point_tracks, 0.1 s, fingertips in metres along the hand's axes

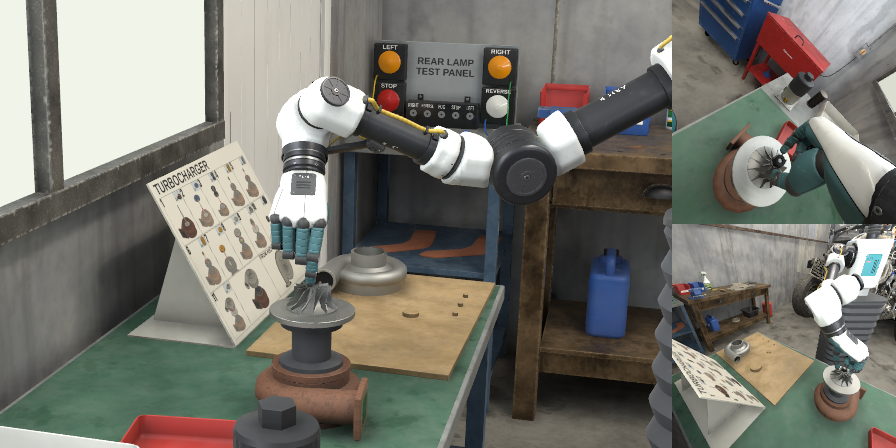R -34 66 1550, -2 97 25, -3 25 -97, 15, tips 15 26 125, 15 68 126, 6 43 74, -10 40 66, -22 39 60. Base. Camera 655, 2 -97 -25
0: (311.5, 186.2, 1.520)
1: (311.2, 267.2, 1.567)
2: (309.8, 274.6, 1.533)
3 thumb: (0.015, 0.026, 0.125)
4 index: (0.015, 0.068, 0.126)
5 middle: (0.006, 0.043, 0.074)
6 ring: (-0.010, 0.040, 0.066)
7 little: (-0.022, 0.039, 0.060)
base: (0.000, 0.000, 0.000)

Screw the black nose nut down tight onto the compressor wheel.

0: (312.1, 185.9, 1.521)
1: (311.0, 267.1, 1.567)
2: (310.7, 274.3, 1.533)
4 index: (0.015, 0.068, 0.125)
6 ring: (-0.010, 0.041, 0.066)
7 little: (-0.021, 0.039, 0.060)
